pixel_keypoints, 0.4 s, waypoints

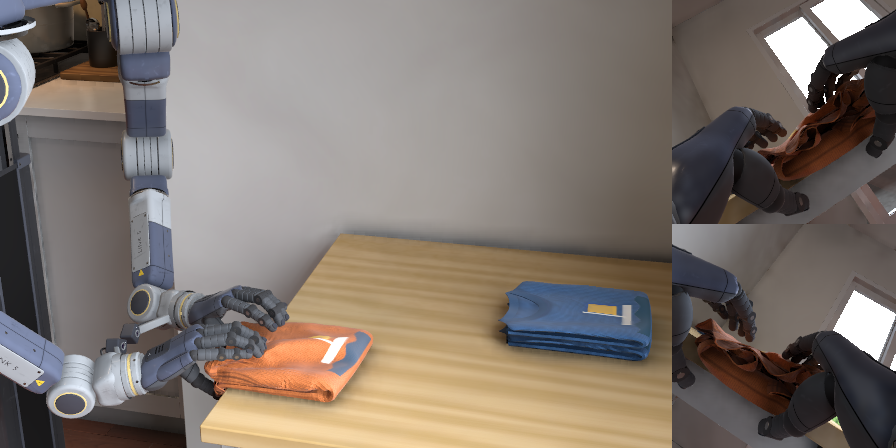R -134 208 1414, 89 40 22, 45 -84 -30, 80, tips 15 1 125, 21 96 126, 4 97 125, -13 95 122, -28 95 107. L -113 181 1496, 74 60 -31, -37 74 56, 77, tips 15 -2 125, 21 -94 126, 4 -95 126, -13 -93 122, -27 -94 107. Base. Camera 707, -1 -93 -36

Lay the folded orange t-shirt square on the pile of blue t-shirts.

R326685505395762502418685504t500504499i500494500m500492500r500493500l500495501 L369618505418716500434653504t500498499i500507499m500506500r500506500l500505501 B500500500
